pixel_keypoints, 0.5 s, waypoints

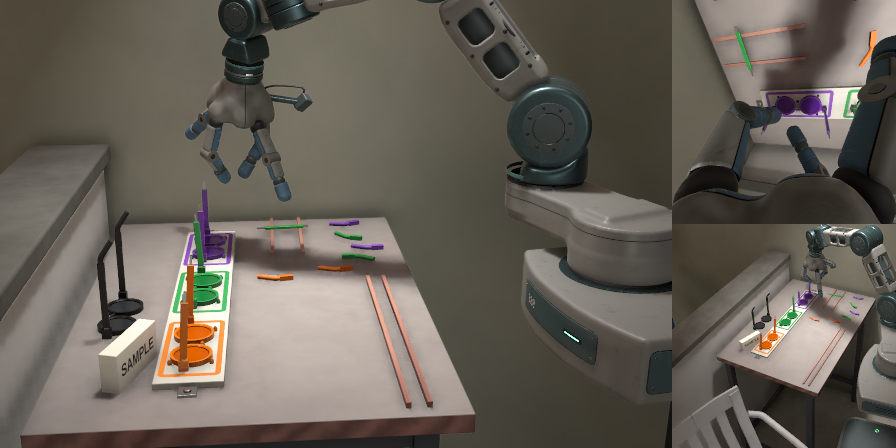R -164 -87 1419, -14 87 48, -73 24 -64, 18, tips 0 -19 158, 124 0 138, 0 19 157, -124 0 138. Base. Camera 494, 0 -95 -31

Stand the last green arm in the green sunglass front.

R427320565428417558419427549t500499500i500500500m500500500r500500500 B500500500
